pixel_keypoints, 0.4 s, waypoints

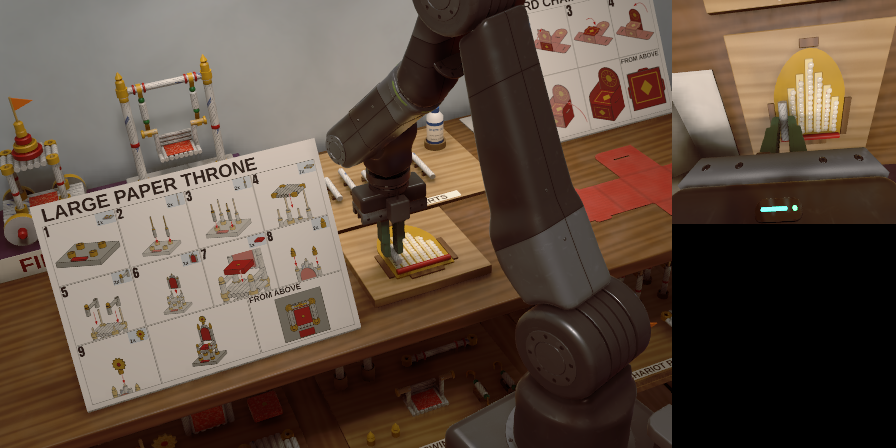R 93 38 1341, 8 83 56, 94 -25 24, 11. Base. Camera 1628, -8 -82 -56

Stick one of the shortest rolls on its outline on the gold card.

R552451504549545505563539504 B500500500
